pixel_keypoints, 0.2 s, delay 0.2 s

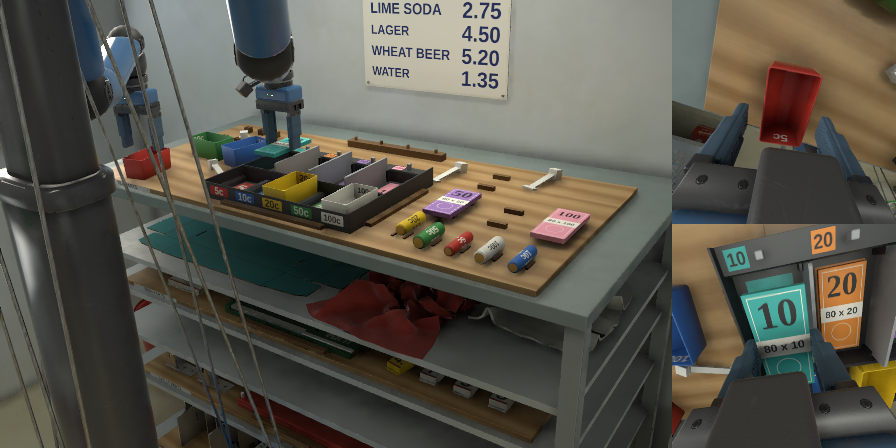R -115 -179 1526, 6 92 38, 79 19 -58, 57. L -441 -185 1599, 6 92 39, 90 12 -42, 78. Base. Camera 514, -5 -92 -39

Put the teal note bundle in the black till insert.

R440296504433375502456380506 L298300500324380500291375500 B500500500
